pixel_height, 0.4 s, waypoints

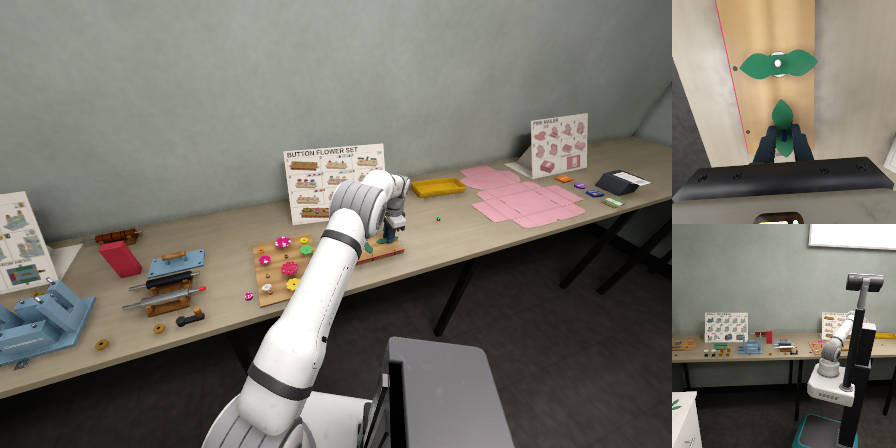R 196 647 712, 0 100 0, -34 0 94, 22. Base. Head -82 39. Camera 684, 0 63 78, 100 0 0

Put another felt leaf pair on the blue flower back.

R387237037500500500515 B500500500
